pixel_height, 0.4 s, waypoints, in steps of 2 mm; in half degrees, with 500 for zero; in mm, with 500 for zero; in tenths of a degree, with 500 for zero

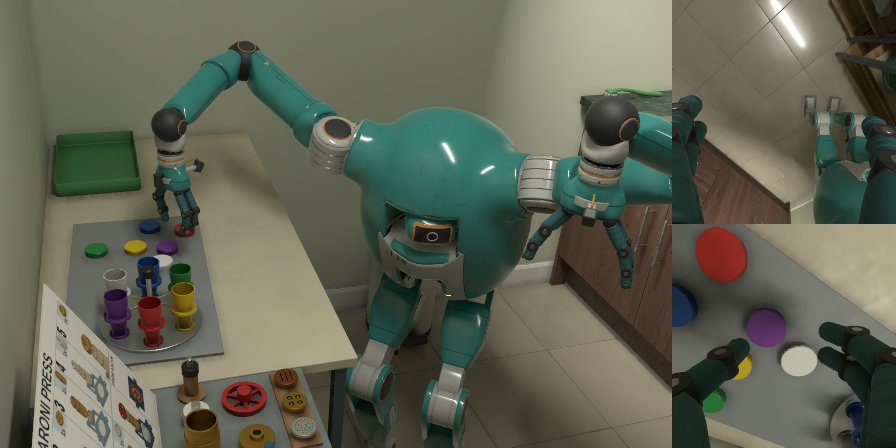R -324 841 1493, 1 100 1, 76 0 -64, 57, tips 0 -37 146, 12 36 146, -12 36 147. L 404 600 986, 0 100 0, -91 0 42, 126, tips 0 75 145, 12 -74 147, -12 -74 147. Base. Camera 1692, 2 49 87, 100 -5 0

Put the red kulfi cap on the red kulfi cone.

R175226415500499500501t500500500i500500500m500501500 L577263546 B500500500
